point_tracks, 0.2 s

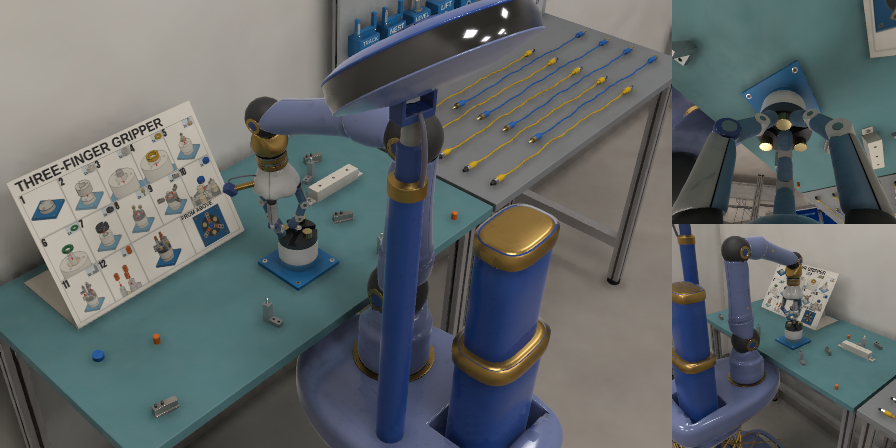R -104 2 1747, 10 78 62, 23 -63 75, 18, tips 0 -17 147, 15 8 146, -14 10 147. Base. Camera 1170, 1 -80 -61
0: (274.1, 174.9, 1.672)
1: (279.9, 229.8, 1.733)
2: (285.0, 217.9, 1.761)
3: (0.000, -0.017, 0.147)
4: (0.015, 0.008, 0.146)
5: (-0.014, 0.010, 0.147)
base: (0.000, 0.000, 0.000)

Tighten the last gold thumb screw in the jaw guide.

0: (274.1, 175.0, 1.672)
1: (279.6, 230.4, 1.732)
2: (285.3, 217.5, 1.763)
3: (0.000, -0.019, 0.147)
4: (0.016, 0.009, 0.146)
5: (-0.015, 0.010, 0.147)
